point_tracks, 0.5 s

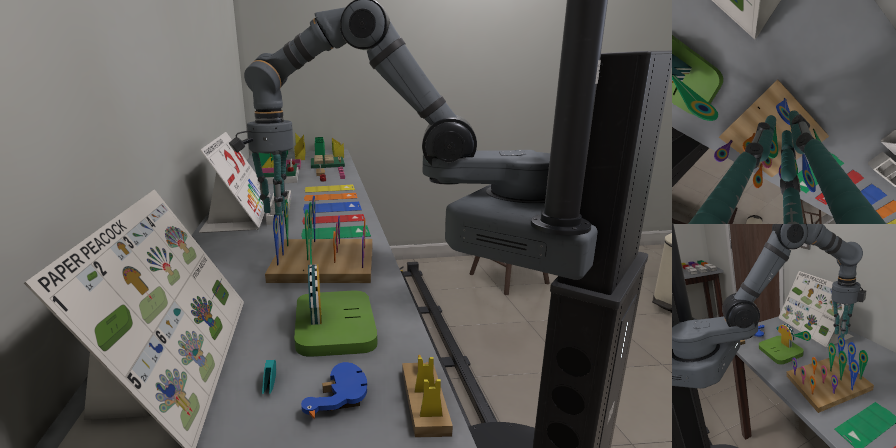R -143 -40 1084, 3 95 32, -100 -1 10, 25. Base. Camera 476, -4 -95 -32
0: (271.1, 155.9, 1.046)
1: (284.1, 206.3, 1.082)
2: (265.3, 206.3, 1.087)
base: (0.000, 0.000, 0.000)

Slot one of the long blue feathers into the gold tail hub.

0: (272.7, 169.1, 1.054)
1: (284.5, 218.7, 1.091)
2: (267.1, 218.4, 1.095)
